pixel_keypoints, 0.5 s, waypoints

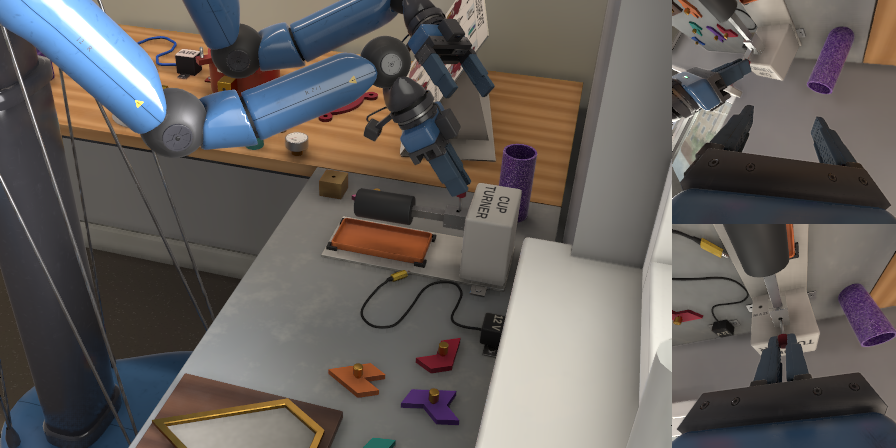R 190 -64 1281, 53 78 33, 31 -54 78, 12. L 221 -230 1384, 43 82 -38, 77 -12 62, 82. Base. Camera 820, 0 -82 -57

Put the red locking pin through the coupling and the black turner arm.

R582351504619450507621440500 L596218500649295500609297500 B500500500
